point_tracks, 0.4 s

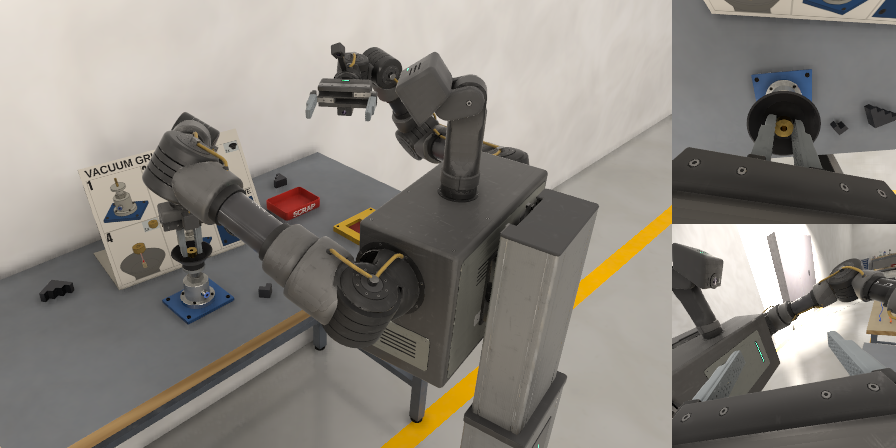R 5 -225 1311, -15 58 -80, -99 -7 14, 110. L -325 56 1452, 0 85 53, 90 -23 37, 22. Base. Camera 968, 0 -85 -53
0: (345.8, 87.7, 1.407)
1: (369.4, 113.5, 1.302)
2: (306.0, 110.7, 1.320)
10: (183.8, 201.7, 1.388)
11: (199.5, 245.6, 1.459)
12: (181.0, 250.2, 1.444)
base: (0.000, 0.000, 0.000)

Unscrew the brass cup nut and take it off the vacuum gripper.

0: (346.0, 87.7, 1.406)
1: (369.7, 113.5, 1.301)
2: (306.2, 110.7, 1.320)
10: (183.3, 200.8, 1.386)
11: (199.3, 241.5, 1.469)
12: (180.0, 252.9, 1.430)
